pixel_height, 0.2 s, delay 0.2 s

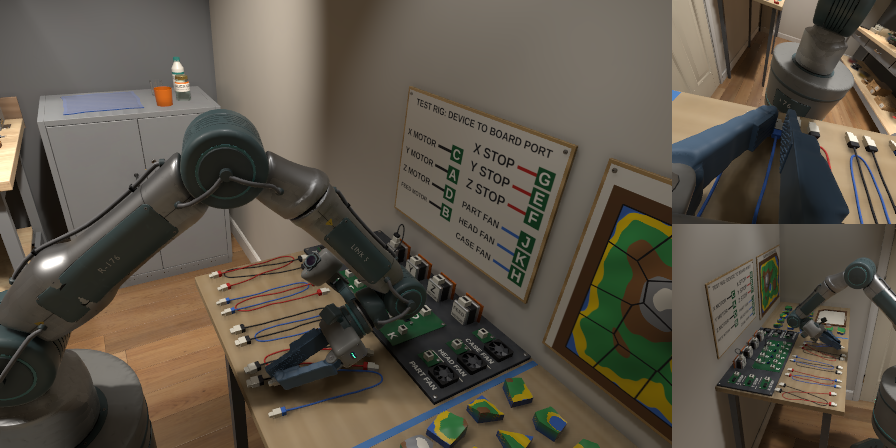R -73 588 530, -82 46 -35, -39 0 92, 10. Base. Camera 628, 2 49 87, 100 -5 0

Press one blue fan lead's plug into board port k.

R295351070521500459490 B500500500
